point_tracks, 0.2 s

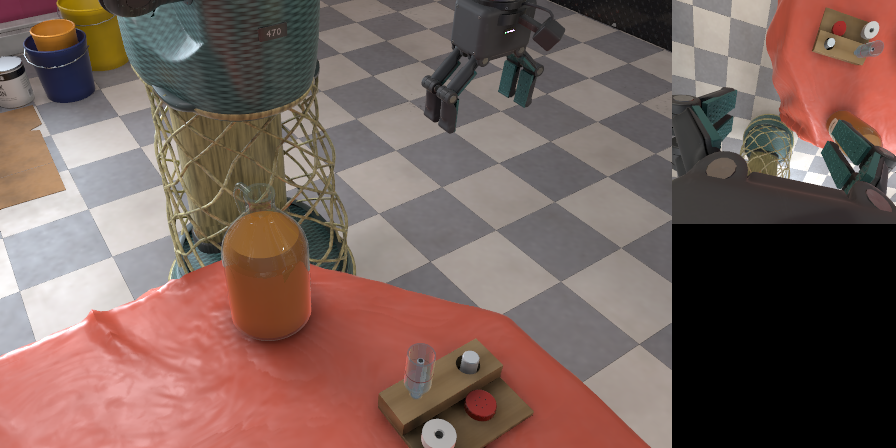R 183 -146 787, 0 76 65, -86 33 -38, 112. Base. Camera 723, 0 -76 -65
0: (492.2, 19.6, 0.708)
1: (514.9, 97.1, 0.812)
2: (435.9, 123.7, 0.762)
base: (0.000, 0.000, 0.000)

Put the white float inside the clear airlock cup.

0: (492.0, 35.3, 0.709)
1: (503.4, 114.7, 0.805)
2: (448.4, 133.8, 0.770)
